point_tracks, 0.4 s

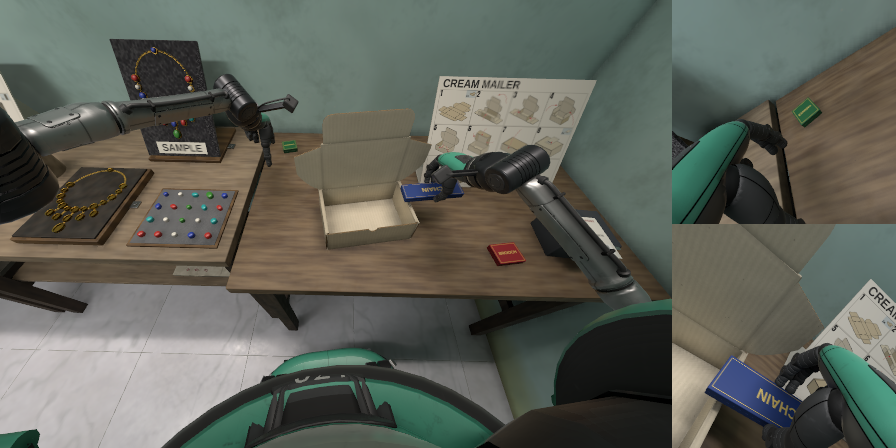R 248 -91 567, -3 44 90, -10 -90 43, 41, tips 15 18 124, 24 74 126, 6 74 125, -10 42 56, -22 42 51. L -194 -214 649, 0 58 81, 15 81 -57, 88, tips 15 5 124, 24 -98 126, 7 -98 125, -10 -40 66, -22 -39 60. Base. Head -7 49. Camera 525, 1 -58 -82
0: (457.8, 152.8, 0.459)
1: (436.6, 197.1, 0.553)
2: (429.8, 177.1, 0.580)
3: (0.015, 0.018, 0.124)
4: (0.024, 0.074, 0.126)
5: (0.006, 0.074, 0.125)
6: (-0.010, 0.042, 0.056)
7: (-0.022, 0.042, 0.051)
10: (256.6, 107.9, 0.551)
11: (267.8, 161.3, 0.618)
12: (268.5, 138.3, 0.680)
13: (0.015, 0.005, 0.124)
14: (0.024, -0.098, 0.126)
15: (0.007, -0.098, 0.125)
16: (-0.010, -0.040, 0.066)
17: (-0.022, -0.039, 0.060)
base: (0.000, 0.000, 0.000)
head: (-0.117, 0.850)

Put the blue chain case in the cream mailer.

0: (412.8, 156.7, 0.446)
1: (398.0, 198.3, 0.544)
2: (393.7, 182.6, 0.564)
3: (0.016, 0.033, 0.122)
4: (0.023, 0.065, 0.124)
5: (0.006, 0.067, 0.123)
6: (-0.010, 0.042, 0.057)
7: (-0.021, 0.042, 0.051)
10: (256.6, 107.9, 0.551)
11: (267.8, 161.3, 0.618)
12: (268.6, 138.3, 0.680)
14: (0.024, -0.098, 0.125)
16: (-0.010, -0.040, 0.065)
17: (-0.021, -0.039, 0.059)
head: (-0.118, 0.849)
